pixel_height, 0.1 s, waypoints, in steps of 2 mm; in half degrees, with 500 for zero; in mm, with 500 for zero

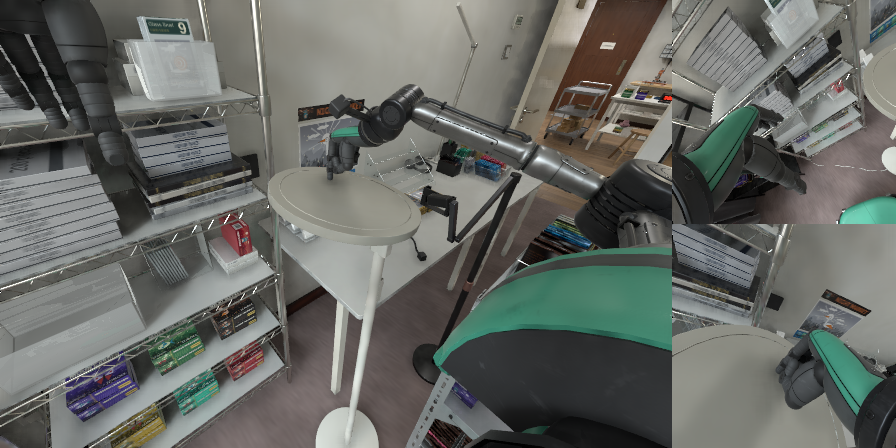R 3 269 581, -27 96 3, -41 -14 90, 0, tips 21 44 80, 17 48 124, 6 44 74, -10 40 66, -22 39 60. L -204 84 255, 0 100 0, 66 0 -76, 96, tips 15 12 123, 21 -106 124, 4 -106 125, -13 -107 122, -28 -104 102. Camera 1375, 3 57 82, 100 -5 0

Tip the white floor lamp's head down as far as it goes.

R328189533496506498500t501501500i500501500m500500500r500500500l500500500 L101129645
